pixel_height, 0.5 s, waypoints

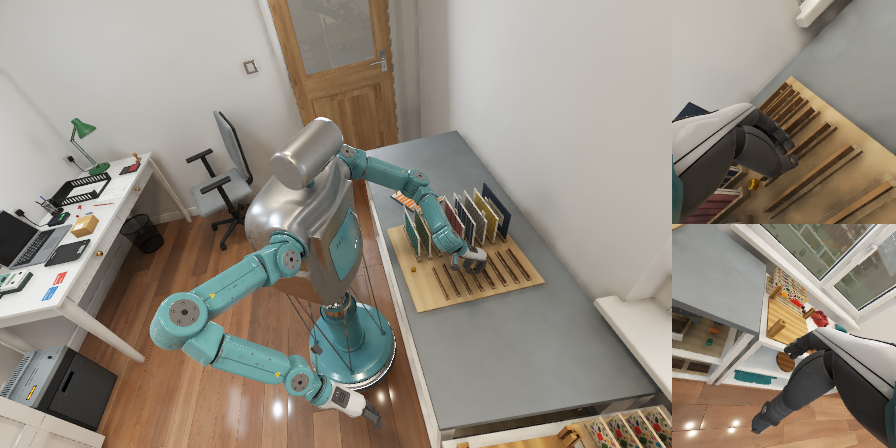R -136 913 266, 0 100 0, 93 0 -38, 96, tips 15 -12 123, 21 106 124, 4 106 125. L 307 1039 745, 0 100 0, -99 0 -14, 7, tips 15 -35 124, 21 -57 126, 4 -57 125. Base. Camera 1076, -14 68 72, 98 20 0

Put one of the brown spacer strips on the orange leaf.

R355410163 L473270034500500500493t500496500i500506499m500504499 B500500500
